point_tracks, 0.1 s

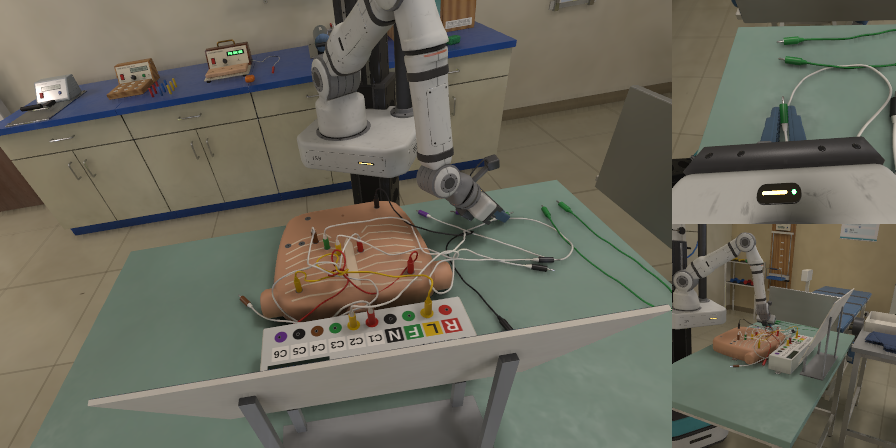R 393 -22 879, 81 33 49, 24 58 -78, 11. Base. Camera 1374, -14 -78 -62
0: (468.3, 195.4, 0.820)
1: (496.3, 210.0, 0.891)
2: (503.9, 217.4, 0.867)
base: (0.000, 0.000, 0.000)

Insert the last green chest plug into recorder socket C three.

0: (468.5, 195.6, 0.820)
1: (497.7, 211.7, 0.887)
2: (502.6, 216.5, 0.871)
